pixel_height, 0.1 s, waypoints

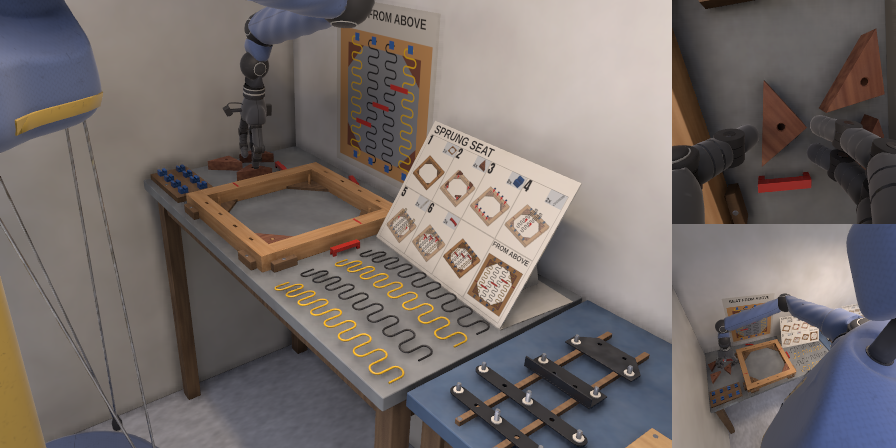R -238 632 1702, -8 99 7, -34 -10 94, 49, tips 0 -36 177, 15 35 178, -15 35 178. Base. Camera 696, 0 45 89, 100 0 0

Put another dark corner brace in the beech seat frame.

R252161044500500500501t500500500i500500500m500500500 B500500500
